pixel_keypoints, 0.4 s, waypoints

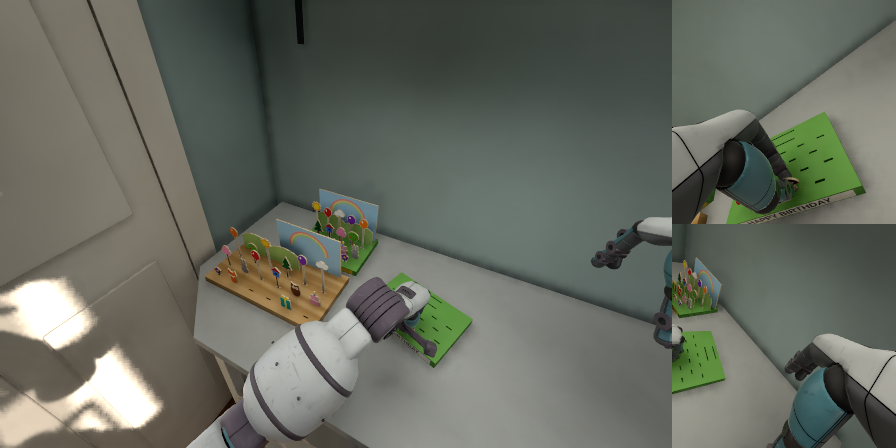R 444 102 462, 0 79 61, 13 -60 79, 119, tips 21 -14 152, 30 130 154, 6 130 155. L 173 237 733, 9 71 70, -57 61 -55, 0, tips 21 -50 152, 25 -67 155, 9 -55 79. Base. Head 7 37. Camera 684, 0 -79 -61

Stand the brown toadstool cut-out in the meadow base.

R848506500 L576608501569653501573643501t500496499i501504499m500500500
